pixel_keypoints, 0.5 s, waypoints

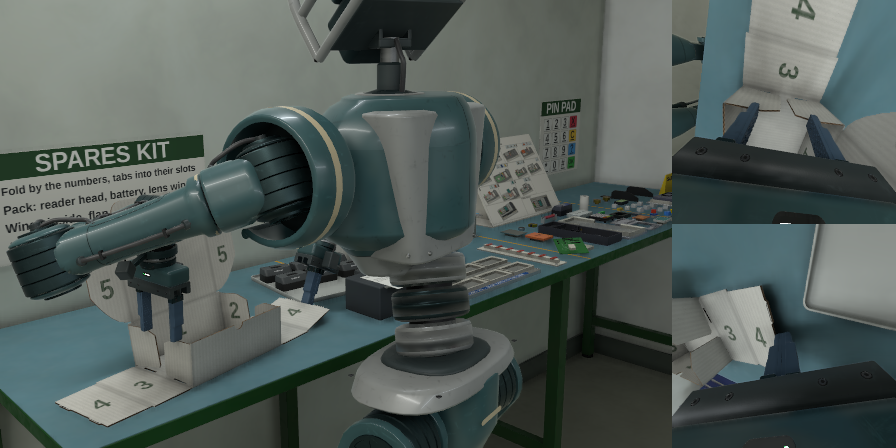R -63 168 1600, -25 96 -14, 54 26 80, 0. L -307 184 1267, -1 97 25, -80 -16 57, 67. Base. Camera 1346, -2 -97 -22

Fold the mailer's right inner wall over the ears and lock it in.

R488536507464604493471611496 L320572505308662504342677501 B500500500
